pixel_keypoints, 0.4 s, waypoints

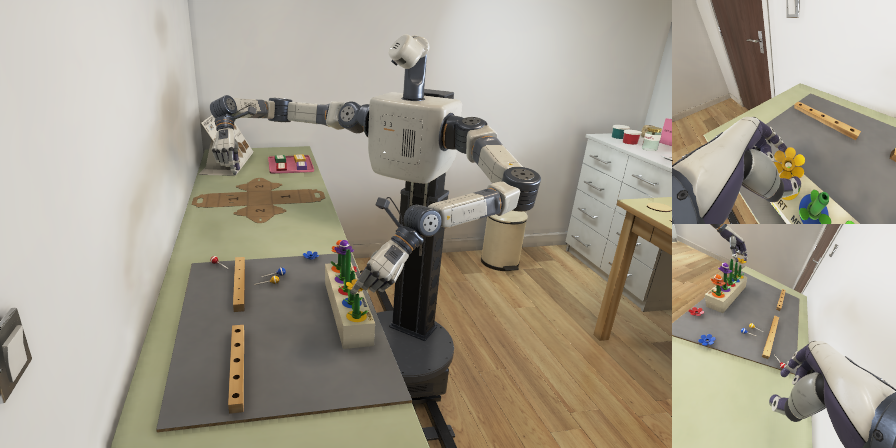R -346 -191 1713, 19 90 39, -4 41 -91, 17, tips 15 24 125, 15 70 125, 6 43 74, -10 40 66, -21 39 60. L 54 148 1213, -56 67 49, 35 -35 87, 28, tips 16 -15 125, 15 -72 125, 7 -44 67, -10 -42 59, -21 -40 54. Base. Camera 806, 1 -91 -41

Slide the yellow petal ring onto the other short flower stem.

R390366500401413503398420497t500500500i500500500m500500500r500500500l500500499 L551546502523588497519597508t500494500i501505499m500500500r500500499l501500500 B500500500
